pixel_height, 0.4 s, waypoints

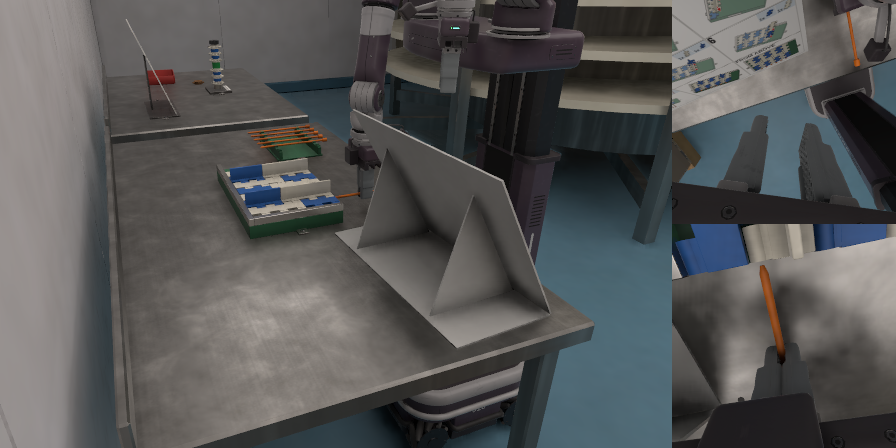R 69 482 1143, 1 100 1, -38 0 93, 5. L 216 209 1032, 0 100 1, 13 -1 99, 30. Base. Camera 520, 0 44 90, 100 0 0

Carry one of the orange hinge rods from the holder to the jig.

R360192038500500500495 L447083311500500500500 B500500500
